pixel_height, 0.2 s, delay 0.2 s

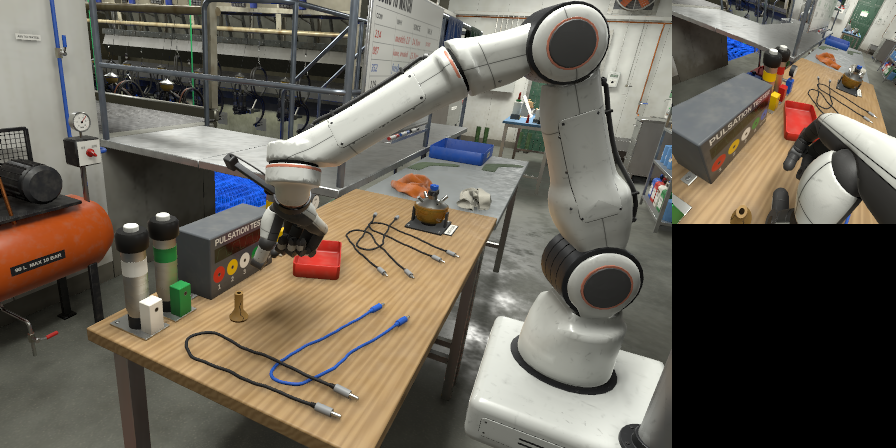R -110 407 840, -33 94 6, 35 6 93, 16, tips 24 40 154, 25 92 156, 9 61 105, -14 57 93, -30 56 84. Base. Camera 531, 3 35 94, 100 -8 0

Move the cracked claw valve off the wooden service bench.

R248293065507513499501t500500501i500501501m500500501r500500500l500500500 B500500500
